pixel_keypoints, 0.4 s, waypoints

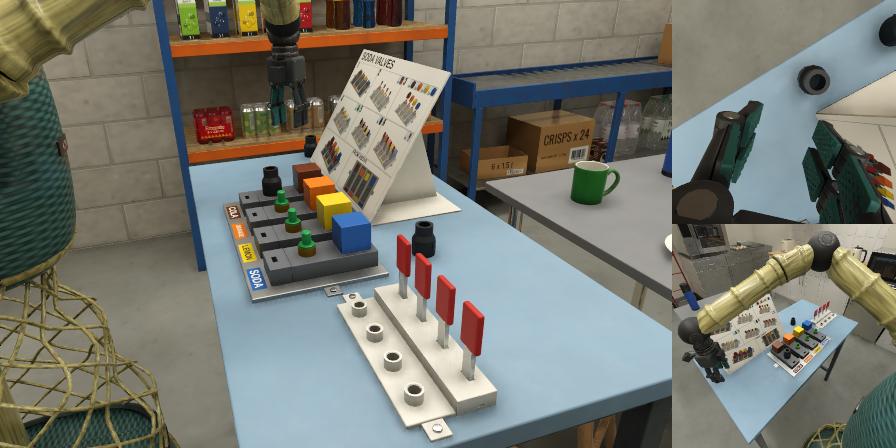R -116 -265 1279, 3 91 41, 87 18 -45, 52. Base. Camera 405, -4 -91 -42

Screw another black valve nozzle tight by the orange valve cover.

R466278533455350521483349544 B500500500
